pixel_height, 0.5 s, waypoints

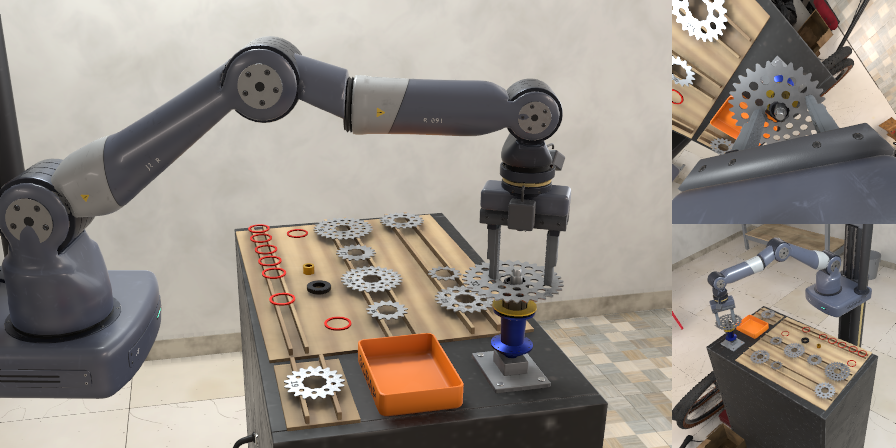R 245 467 1020, 1 100 0, 94 -1 -33, 62. Base. Camera 624, -1 36 93, 100 1 0

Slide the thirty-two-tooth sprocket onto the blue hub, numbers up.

R520271157500500501500 B500500500
